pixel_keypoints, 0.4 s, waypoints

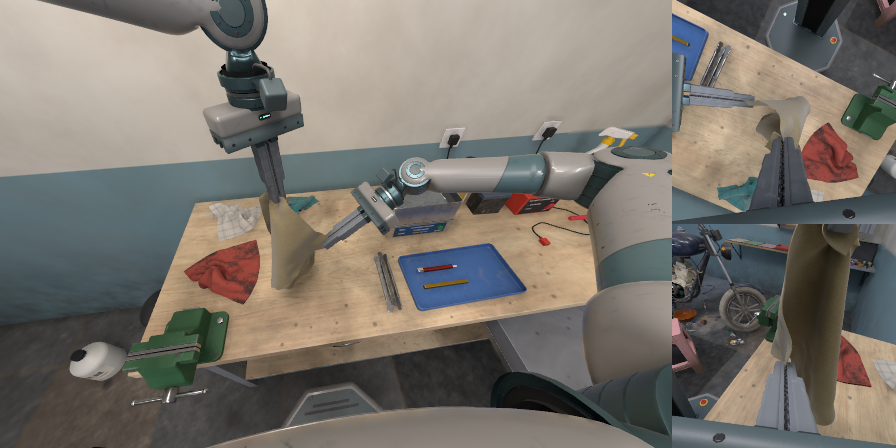R -22 44 550, -80 59 12, -41 -67 62, 2. L -114 -58 432, 0 68 73, -73 50 -46, 3. Base. Head -8 48. Camera 1580, 0 -66 -75

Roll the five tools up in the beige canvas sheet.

R540462372505522417502515412 L414378459428477450434470452 B500500500
